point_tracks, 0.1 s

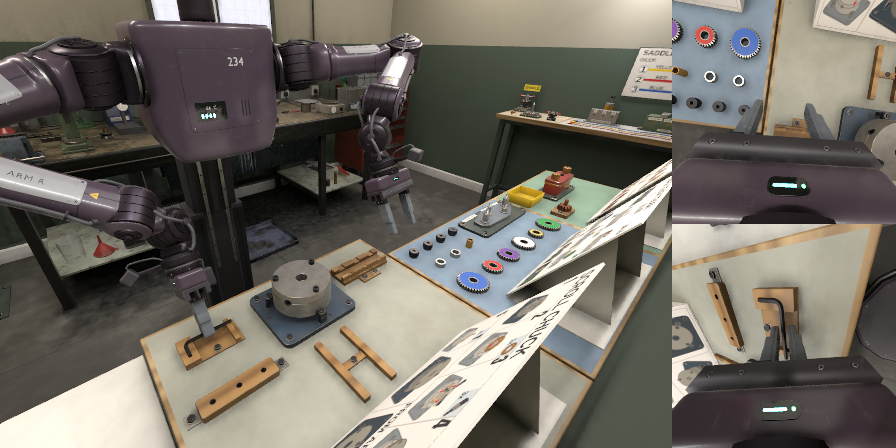R -253 205 629, 31 95 9, -56 10 82, 12. L 153 0 755, 31 94 14, -73 34 -60, 60. Base. Camera 1375, 1 -87 -49
0: (184.0, 270.6, 0.618)
1: (207.6, 329.3, 0.615)
2: (203.9, 326.5, 0.642)
10: (385.4, 173.9, 0.738)
11: (389.7, 228.9, 0.731)
12: (410.4, 217.5, 0.779)
base: (0.000, 0.000, 0.000)

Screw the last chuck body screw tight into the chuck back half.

0: (184.0, 270.8, 0.618)
1: (206.9, 328.9, 0.620)
2: (204.7, 327.2, 0.637)
10: (385.6, 173.9, 0.738)
11: (389.7, 228.9, 0.731)
12: (410.4, 217.5, 0.779)
